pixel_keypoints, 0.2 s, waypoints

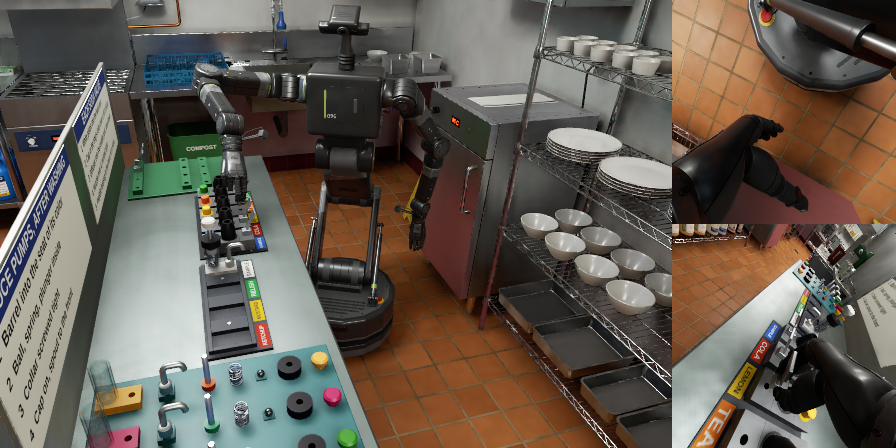R -302 -88 1572, -9 87 49, 27 49 -83, 14, tips 15 33 124, 23 62 125, 5 62 125, -10 43 56, -22 42 51. L 377 61 2461, 11 23 97, 12 -97 22, 96, tips 15 12 123, 21 -106 124, 4 -106 125, -13 -107 122, -28 -104 102. Base. Camera 1705, 2 -87 -50

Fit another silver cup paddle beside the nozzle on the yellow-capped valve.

R403405502403457498404461506t503526490i499485495m501488494r500500500l500500500 L577509500576500500574534500 B500500500
